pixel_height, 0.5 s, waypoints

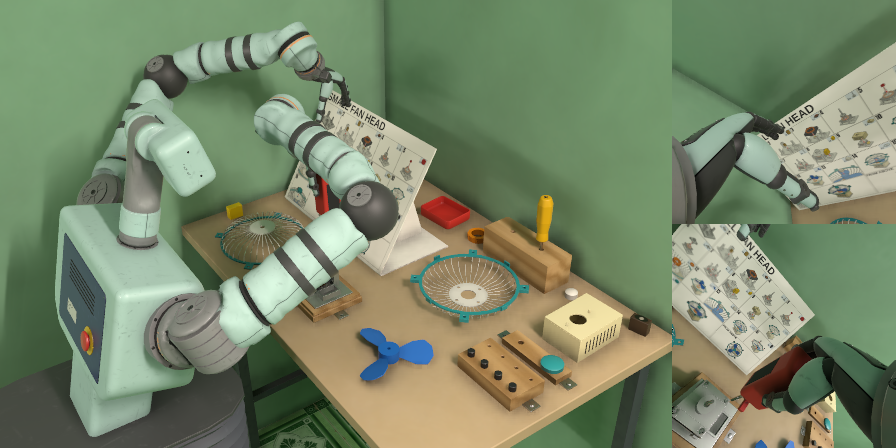R -52 747 1310, 0 100 0, 84 0 54, 36, tips 13 14 105, 19 63 105, 5 63 105. L -40 694 1552, 0 100 0, -61 0 -79, 81, tips 13 10 103, 18 -89 104, 3 -90 105. Base. Camera 1006, -3 54 84, 100 5 0

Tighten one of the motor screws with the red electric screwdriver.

R327192245501500501485t503532490i499485496m500484494 L332109312 B500500500
